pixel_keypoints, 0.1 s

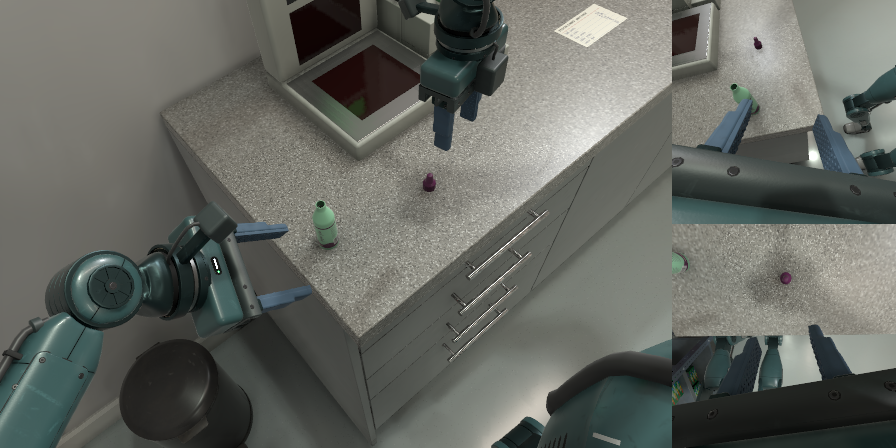R 154 -127 629, 12 57 82, 63 -68 38, 52. L -56 43 554, 68 -7 73, 37 89 -27, 66. Camera 628, -11 -57 -82

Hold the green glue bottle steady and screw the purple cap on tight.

R618243538597381534623335531 L362598546467600538434513535
